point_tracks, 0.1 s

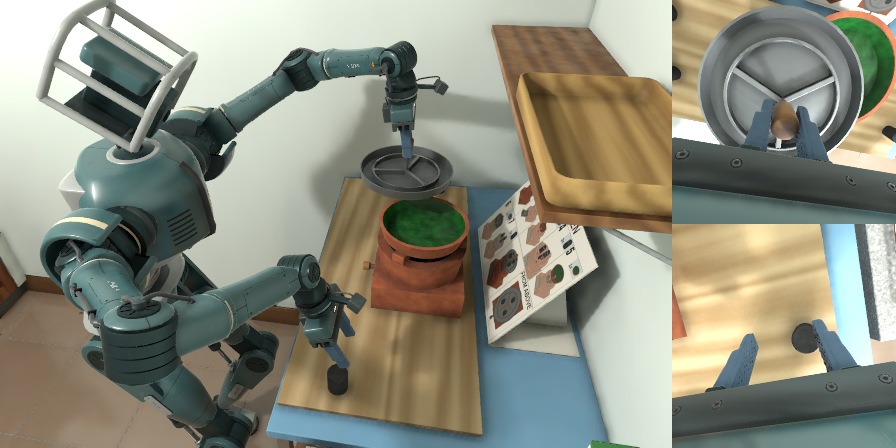R 19 238 930, 40 74 54, -17 64 -75, 62. L 167 -174 1107, 18 80 58, -17 60 -78, 25. Base. Camera 876, -2 -79 -61
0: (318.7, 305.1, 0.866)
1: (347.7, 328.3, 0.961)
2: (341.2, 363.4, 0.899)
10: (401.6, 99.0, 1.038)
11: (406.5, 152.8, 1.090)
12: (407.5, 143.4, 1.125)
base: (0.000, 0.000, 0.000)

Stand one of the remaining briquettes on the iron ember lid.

0: (308.6, 316.0, 0.866)
1: (340.5, 339.8, 0.957)
2: (333.0, 375.0, 0.894)
10: (411.7, 109.6, 1.000)
11: (416.3, 162.1, 1.061)
12: (417.2, 157.6, 1.076)
